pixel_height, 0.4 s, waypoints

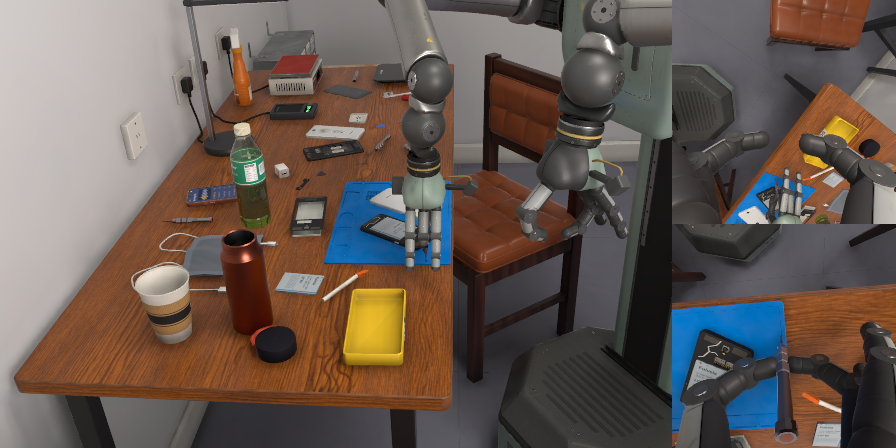R 110 715 1170, -1 100 1, -15 1 -99, 5, tips 0 -13 129, 23 81 144, 0 10 130, -23 81 144. L 266 553 884, -17 98 -8, -91 -18 -37, 26, tips 0 23 129, 23 -102 129, 0 -21 131, -23 -102 129. Base. Camera 770, -4 49 87, 100 8 0

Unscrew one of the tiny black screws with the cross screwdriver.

R423241054500500500495t500520486i500501500m500467466r500501500 L553238217500500500501t500501500i500500500m500500500 B500500500
